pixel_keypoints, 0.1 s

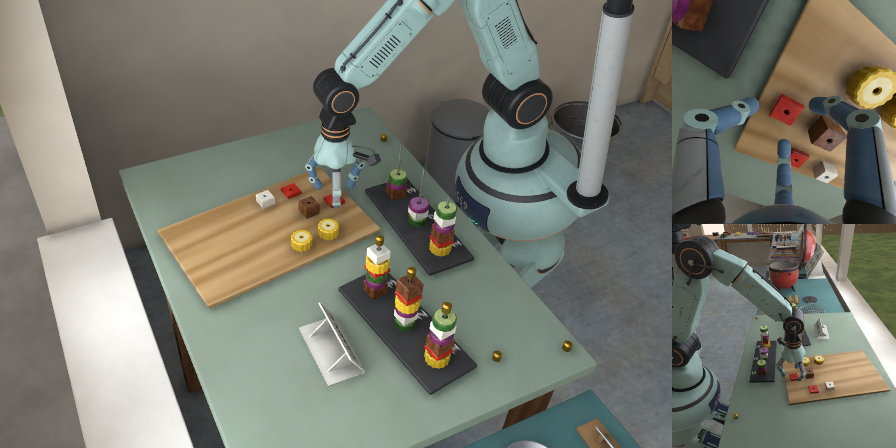R -2 -77 1550, -1 72 69, -84 37 -40, 65, tips 0 -41 146, 35 20 146, -35 20 147. Base. Camera 1054, 2 -73 -69

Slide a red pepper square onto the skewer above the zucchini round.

R499389506510446503486461508t500512500i490494500m510494500 B500500500
